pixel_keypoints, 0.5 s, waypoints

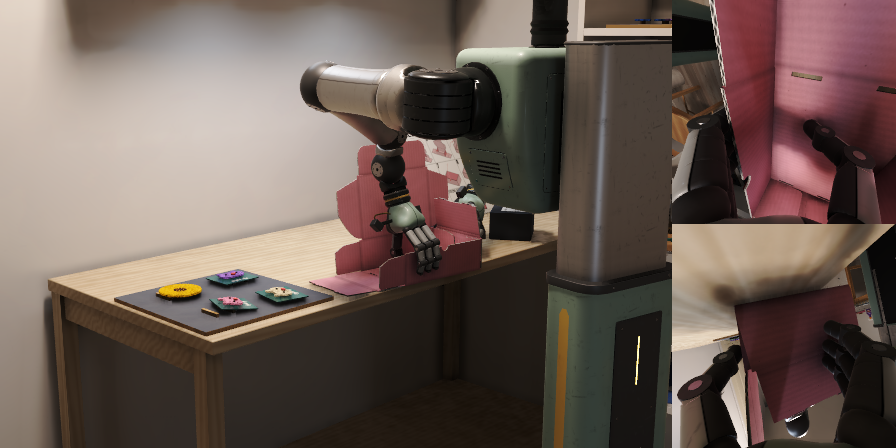R 275 24 2270, -48 55 -68, 79 -7 -61, 92, tips 0 -57 144, 23 53 146, 0 53 147, -23 54 146. L 181 96 2099, 28 96 1, -57 15 81, 48, tips 0 32 144, 23 -33 146, 0 -34 147, -23 -34 147. Base. Camera 563, -1 -98 -21

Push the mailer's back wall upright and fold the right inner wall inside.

R632474498596514496630511500t500510501i500500500m500500500r500497501 L564492502568572503591565498t500516502i500503499m500503499r500507499 B500500500
